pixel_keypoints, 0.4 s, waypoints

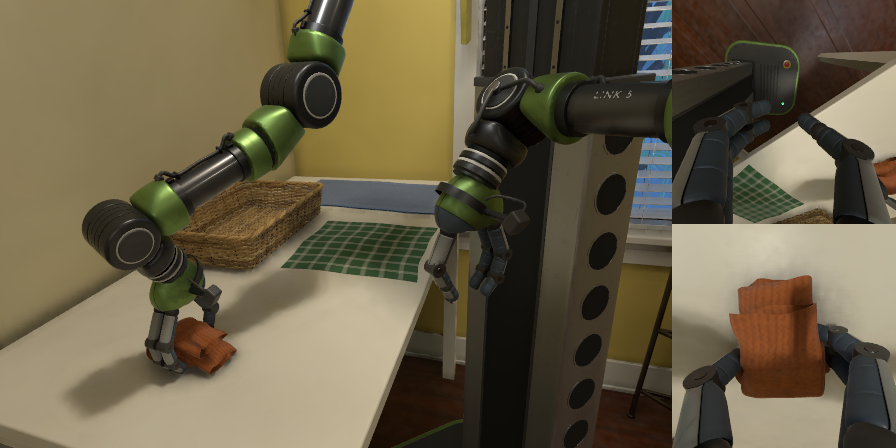R -229 198 728, 7 93 35, -45 34 -83, 55, tips 0 -36 146, 12 36 146, -12 37 146. L 175 83 614, 8 93 36, -91 22 -36, 30, tips 0 24 145, 12 -23 147, -12 -23 147. Base. Camera 1220, -7 -93 -35

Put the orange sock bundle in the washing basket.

R341585500365674483346697519t500515500i500485500m500482500 L631465500612599499645582501t500500500i500500500m500499500 B500500500
